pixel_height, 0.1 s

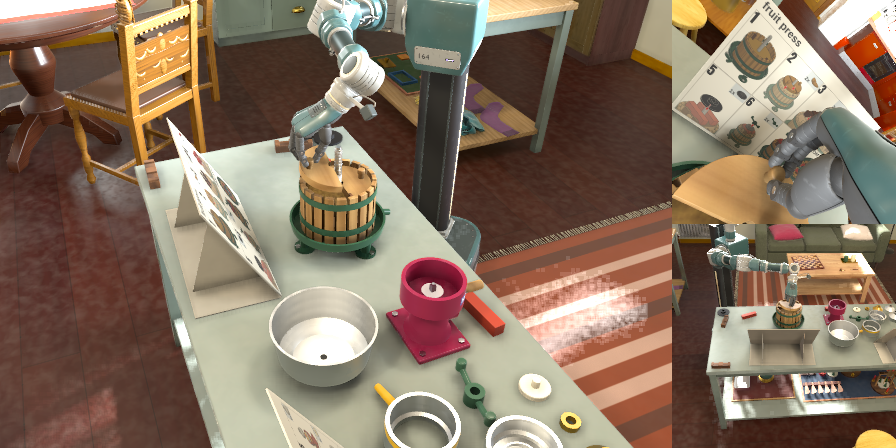R -53 731 1219, -10 99 11, -95 -6 -32, 8, tips 15 31 124, 24 56 126, 6 53 125, -10 43 56, -22 42 51. Base. Camera 980, 1 60 80, 100 -1 0

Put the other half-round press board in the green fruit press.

R309158246500499499492t503520494i497488495m499493496r500500500l501500500 B500500500
